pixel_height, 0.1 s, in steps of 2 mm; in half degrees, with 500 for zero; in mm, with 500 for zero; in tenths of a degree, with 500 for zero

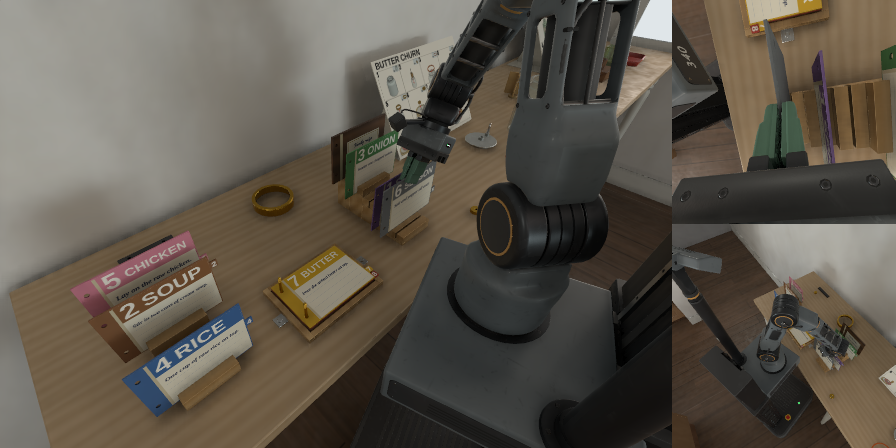R 154 418 608, -35 87 -34, -68 2 74, 2. Base. Camera 1445, 0 67 74, 100 1 0

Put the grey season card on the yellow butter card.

R396174525496500498498 B500500500
